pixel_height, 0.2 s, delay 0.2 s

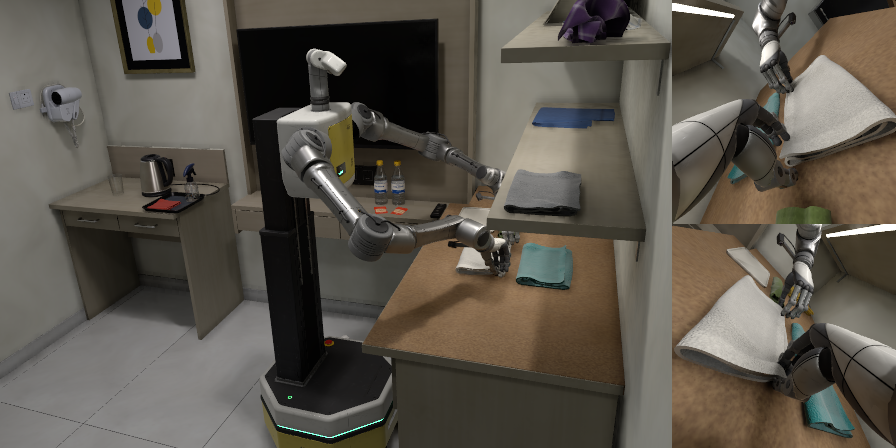R 463 865 1725, 26 96 7, 57 -22 79, 7, tips 17 40 134, 26 67 136, 6 59 135, -11 57 131. L 556 860 1944, 13 96 -26, 15 24 96, 45, tips 14 -20 134, 25 -81 135, 6 -82 135, -12 -82 131. Base. Camera 887, -2 36 93, 100 7 0

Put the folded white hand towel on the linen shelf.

R496269020500500500493t501511496i499493499m500498499r500500500 L507240023500500500499t500500500i500500500m501500500r500501500 B500500500
